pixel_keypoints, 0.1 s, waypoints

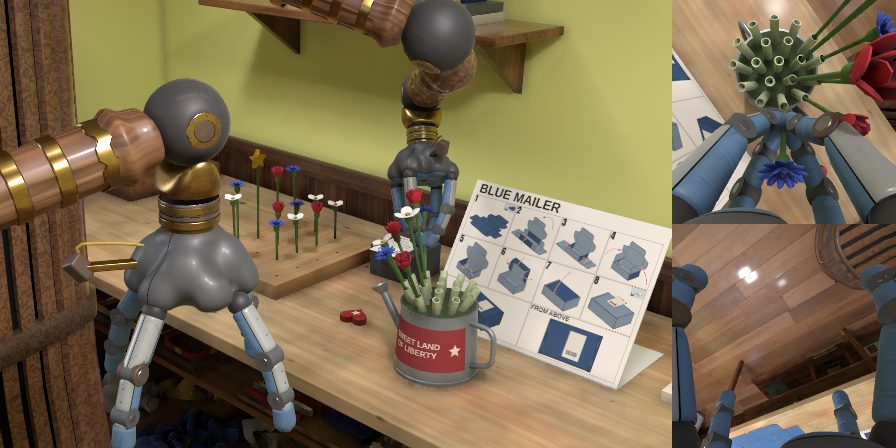R -147 169 969, -2 94 34, 49 -28 82, 195, tips 0 -110 179, 109 0 179, 0 109 179, -109 0 179. L 165 26 1716, 1 98 -20, -52 -17 -84, 0, tips 0 9 179, 9 0 180, 0 -10 179, -10 0 179. Camera 816, 2 -94 -34

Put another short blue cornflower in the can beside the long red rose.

R355581500 L586430499585522499590525499t500491495i486500492m500513492r513500492
